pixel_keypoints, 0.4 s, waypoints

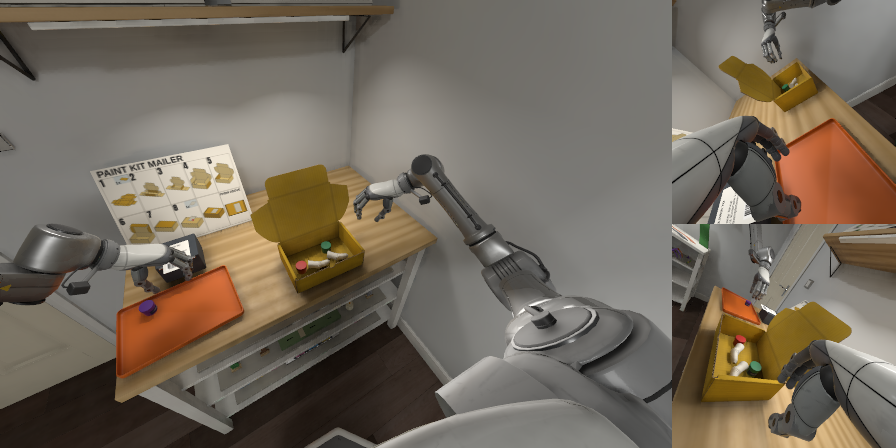R 110 -25 802, -24 70 68, -96 -24 -10, 44, tips 14 21 134, 25 81 136, 7 81 135, -11 81 131. L -434 153 633, 0 73 68, -76 44 -47, 58, tips 13 -14 134, 25 -88 136, 7 -88 135, -11 -88 132. Base. Camera 1457, 0 -74 -68

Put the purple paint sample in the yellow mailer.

R545445499t501500500i500500500m500500500r500500500 L273562505282614508320594497t500500500i500501500m500500500r500500500 B500500500
